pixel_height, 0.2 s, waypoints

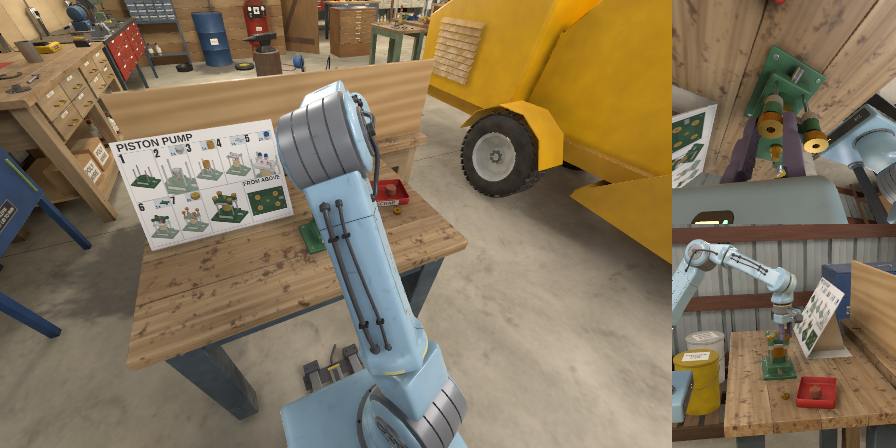R 30 423 601, -1 100 0, 90 1 -44, 26. Base. Camera 573, 0 69 73, 100 0 0

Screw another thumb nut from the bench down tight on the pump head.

R346185150499513500512 B500500500
